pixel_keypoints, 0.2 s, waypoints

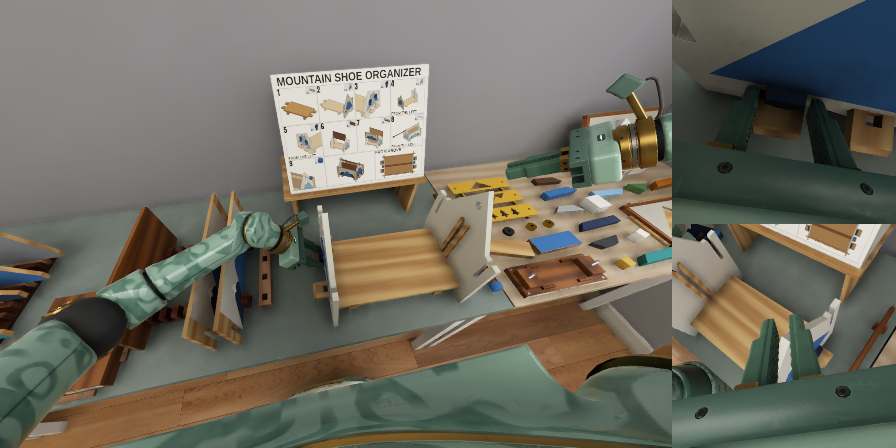R 338 -102 423, -63 7 77, 56 -65 52, 12. L -53 93 638, 63 39 67, 17 77 -61, 44. Base. Camera 628, 0 -62 -78

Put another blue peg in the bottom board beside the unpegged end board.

R778387501 L446525498482560494479531494
